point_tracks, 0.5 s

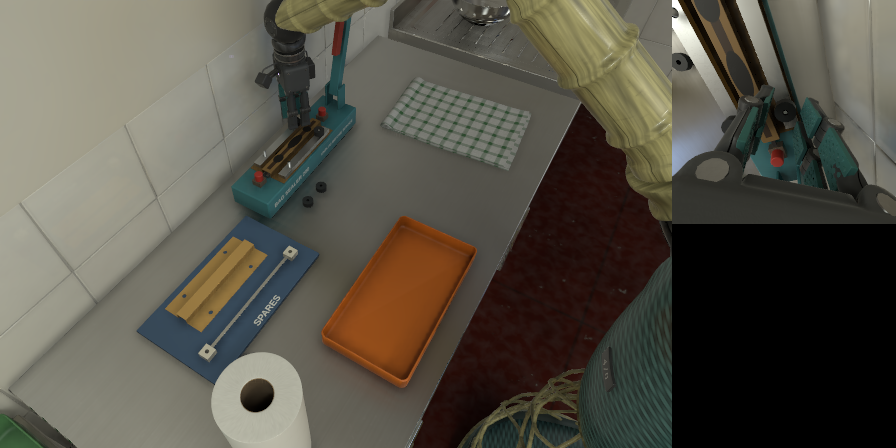R -94 -252 1137, 1 62 78, -40 -72 58, 33. Base. Camera 832, -1 -62 -78
0: (290.1, 68.2, 1.043)
1: (298.4, 120.4, 1.121)
2: (290.3, 106.7, 1.152)
base: (0.000, 0.000, 0.000)

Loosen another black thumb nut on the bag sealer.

0: (290.5, 72.2, 1.050)
1: (297.5, 121.2, 1.134)
2: (291.9, 112.6, 1.154)
